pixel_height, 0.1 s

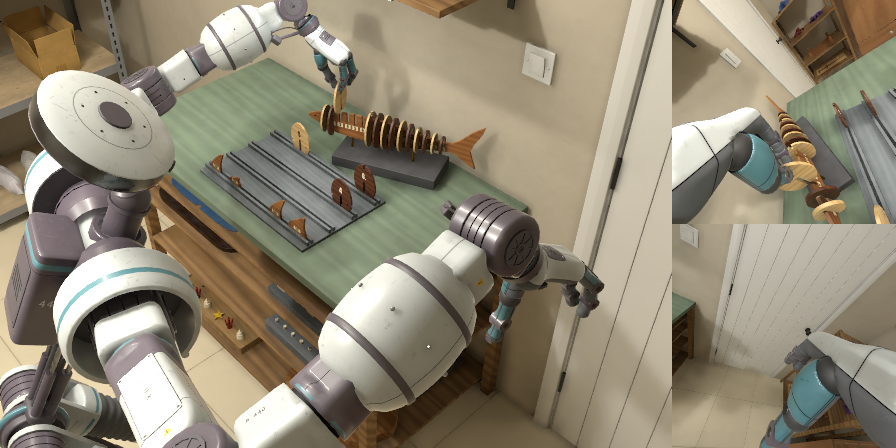R 270 844 762, 0 100 0, 91 0 41, 119, tips 21 -14 152, 30 130 154, 6 130 155. L -25 1112 1889, 13 98 15, -89 5 46, 1, tips 22 -46 153, 29 -68 154, 6 -67 154. Base. Camera 1360, -2 65 76, 100 3 0

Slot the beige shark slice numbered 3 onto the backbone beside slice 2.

R536315516 L338088231500500500499t502485495i500508497m501505498 B500500500
